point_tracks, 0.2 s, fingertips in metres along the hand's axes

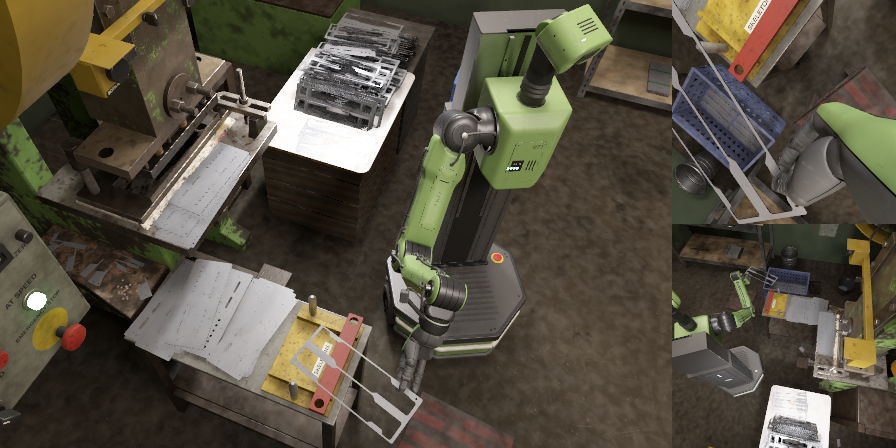R 143 346 1138, -34 87 -36, -7 36 93, 0, tips 16 42 123, 21 53 126, 4 51 125, -11 44 120. Base. Camera 1978, 1 -61 -79
0: (417.6, 331.9, 1.181)
1: (402.8, 384.6, 1.128)
2: (401.1, 385.4, 1.147)
3 thumb: (0.016, 0.042, 0.123)
4 index: (0.021, 0.053, 0.126)
5 middle: (0.004, 0.051, 0.125)
6 ring: (-0.011, 0.044, 0.120)
base: (0.000, 0.000, 0.000)

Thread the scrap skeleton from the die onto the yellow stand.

0: (417.3, 331.8, 1.181)
1: (402.5, 384.5, 1.129)
2: (400.7, 385.3, 1.147)
3 thumb: (0.013, 0.065, 0.112)
4 index: (0.019, 0.032, 0.115)
5 middle: (0.004, 0.047, 0.123)
6 ring: (-0.012, 0.043, 0.120)
base: (-0.006, 0.000, 0.074)
